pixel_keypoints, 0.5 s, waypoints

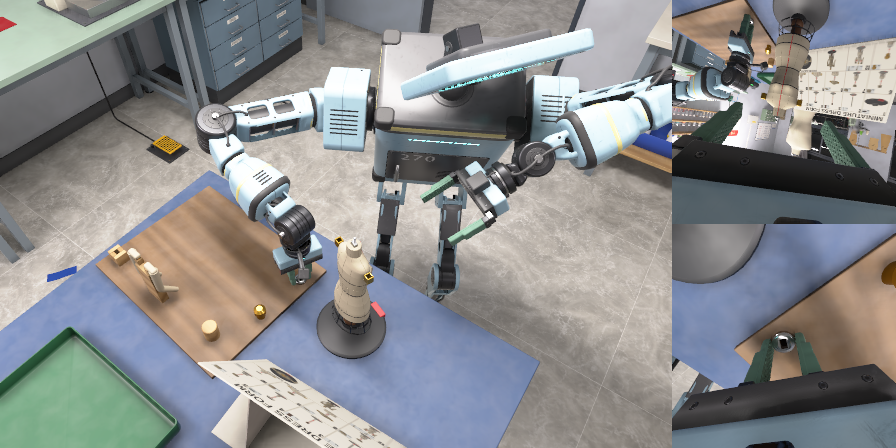R -92 136 1283, 0 64 77, -89 34 -29, 31. L 211 -14 1006, -83 53 17, 34 72 -60, 110. Base. Camera 1092, 0 -65 -76

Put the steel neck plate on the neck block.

R460526486471565486455575487 L655440499618524500588455500 B500500500
